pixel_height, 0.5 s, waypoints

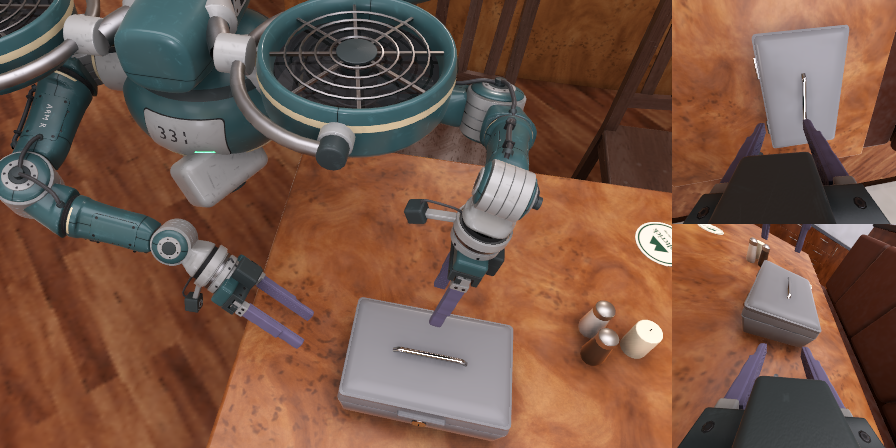R -53 769 380, 80 49 -35, -21 -32 -92, 50. L 151 687 381, -17 98 -6, -22 -9 -97, 55. Camera 854, 0 80 60, 100 0 0

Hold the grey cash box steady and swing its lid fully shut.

done
